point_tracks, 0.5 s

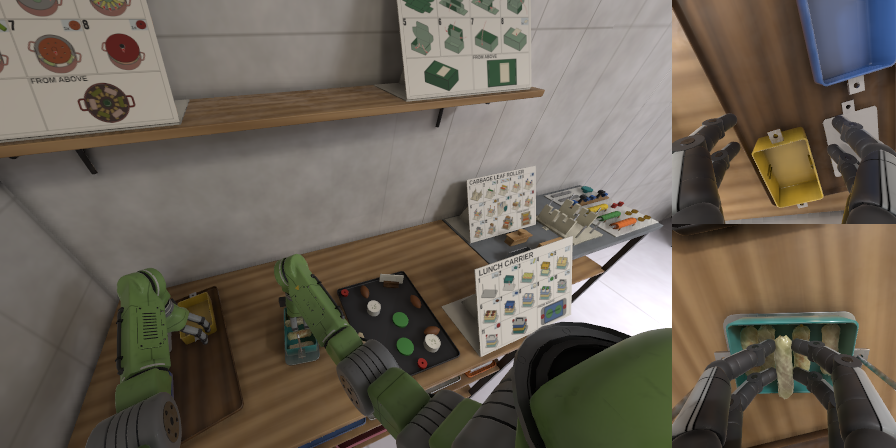R -116 318 826, 0 77 64, 19 63 -75, 15, tips 18 -15 146, 18 15 146, -18 16 146, -18 -15 146. L -452 341 744, 0 76 64, -98 11 -13, 106, tips 18 62 147, 18 -61 147, -18 -61 147, -18 61 147. Base. Camera 1692, 0 -76 -65
0: (296.1, 298.3, 0.749)
1: (299.4, 314.2, 0.839)
2: (300.2, 323.9, 0.813)
3: (0.018, -0.015, 0.146)
4: (0.018, 0.015, 0.146)
5: (-0.018, 0.016, 0.146)
6: (-0.018, -0.015, 0.146)
10: (165.7, 316.2, 0.667)
11: (160.4, 341.0, 0.736)
12: (205.6, 333.7, 0.753)
13: (0.018, 0.062, 0.147)
14: (0.018, -0.061, 0.147)
15: (-0.018, -0.061, 0.147)
16: (-0.018, 0.061, 0.147)
base: (0.000, 0.000, 0.000)

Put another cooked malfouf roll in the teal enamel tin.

0: (297.7, 307.1, 0.748)
1: (300.8, 324.0, 0.833)
2: (301.3, 329.7, 0.818)
3: (0.018, -0.012, 0.145)
4: (0.018, 0.009, 0.144)
5: (-0.018, 0.012, 0.145)
6: (-0.018, -0.010, 0.144)
